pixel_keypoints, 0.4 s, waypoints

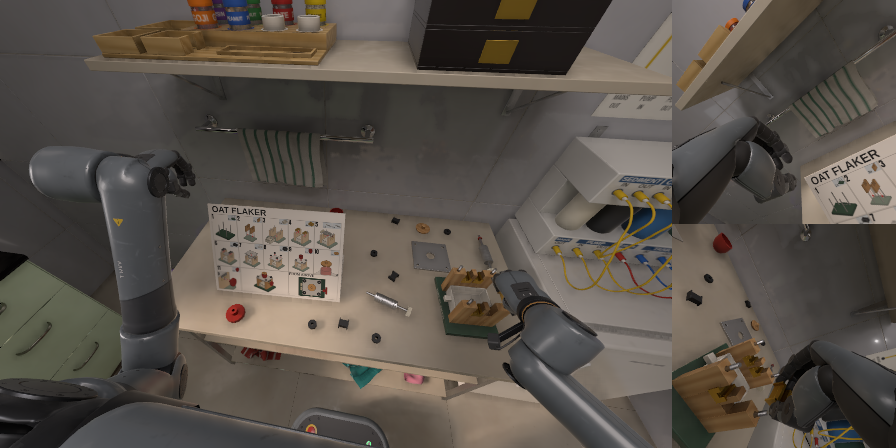R 416 176 569, 46 43 77, -6 -86 51, 22, tips 17 25 123, 25 65 125, 6 64 124, -13 42 57. L -345 -85 536, -5 40 92, 9 91 -39, 14, tips 16 -31 123, 25 -62 124, 6 -62 124, -13 -40 66. Base. Camera 739, 0 -68 -73

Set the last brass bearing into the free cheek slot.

R664597555663623549659606534t502529490i499485495m500488495r500501499 L315390500349455497351432503t500501500i500500500m500500500r500500500
